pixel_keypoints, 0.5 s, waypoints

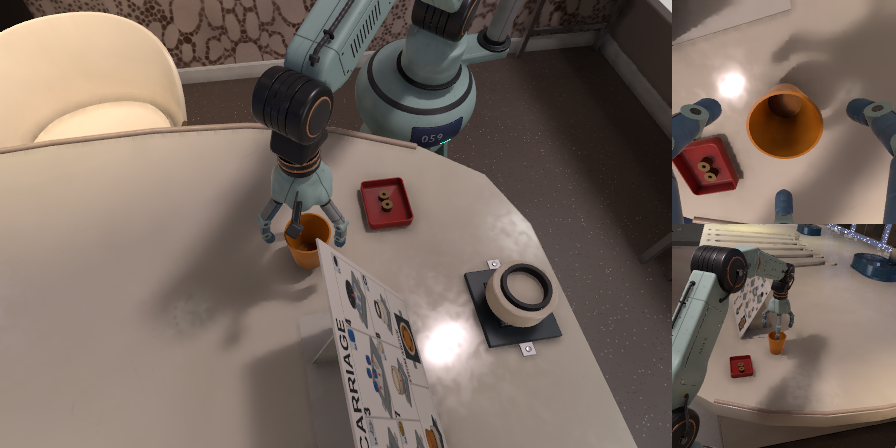R -50 -5 710, 0 54 84, -83 -47 30, 115, tips 0 -66 147, 57 33 146, -56 32 147. Base. Camera 723, 1 -54 -84

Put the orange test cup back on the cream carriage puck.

R466432514495534505446464518t500504500i496498500m504498500 B500500500
